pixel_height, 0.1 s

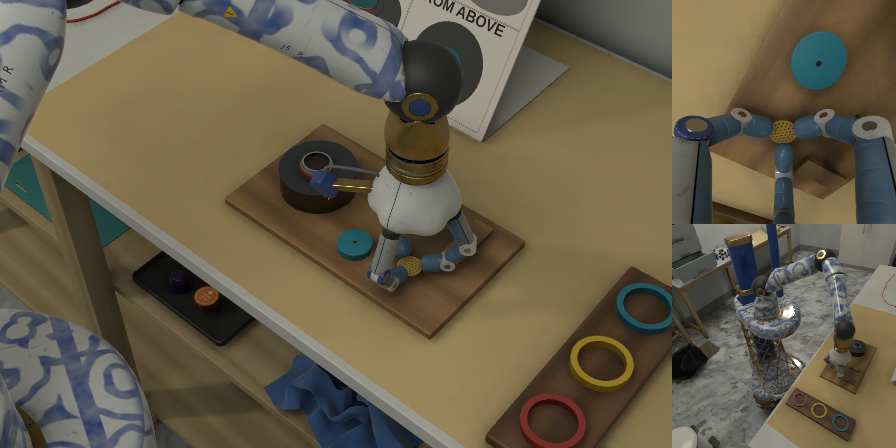R 63 826 707, 0 100 0, 61 0 80, 21, tips 0 -20 133, 16 9 133, -15 9 133. Base. Camera 840, -1 73 68, 100 2 0

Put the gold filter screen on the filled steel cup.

R398246029500500500485t500502498i496498498m504498498 B500500500
